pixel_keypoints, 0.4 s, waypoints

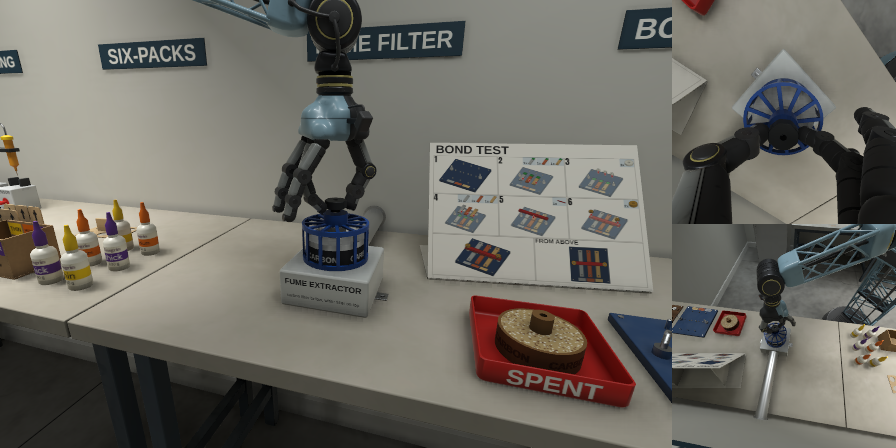R -2 -43 626, 0 95 31, -91 13 -40, 34, tips 0 -30 176, 30 95 176, 0 27 178, -30 95 176. Camera 334, 0 -95 -31

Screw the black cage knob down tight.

R498356498506454527490467468t500493500i500518490m500505500r500522487
